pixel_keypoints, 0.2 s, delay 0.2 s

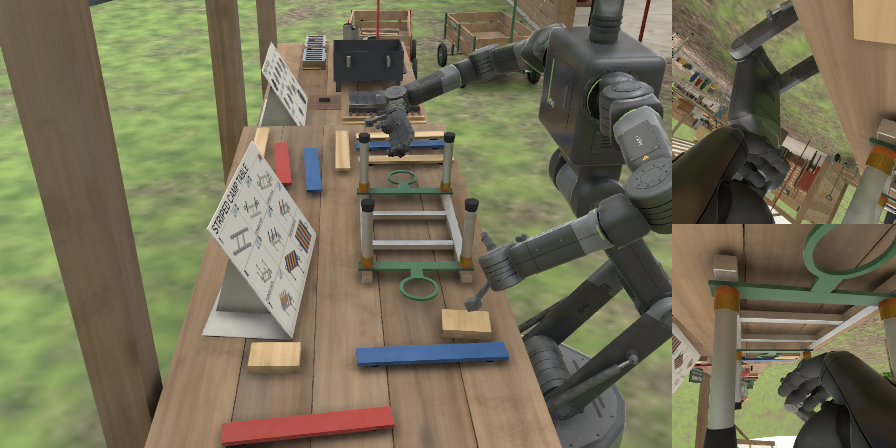R 134 -234 1850, -42 18 -89, 44 90 -2, 60, tips 15 10 124, 21 84 125, 4 84 125, -13 85 122, -28 87 109. L 353 42 1458, -17 -47 86, -84 -39 -38, 60, tips 15 -10 125, 21 -84 126, 4 -85 125, -12 -85 122, -27 -83 111. Base. Camera 1717, -1 -86 -51

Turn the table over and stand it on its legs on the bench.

R566381502530379523551408507t500500500i500500500m500500500r500500500l500500500 L684574524640531519667534519t500500500i500500500m500500500r500499500l499497499 B500500500
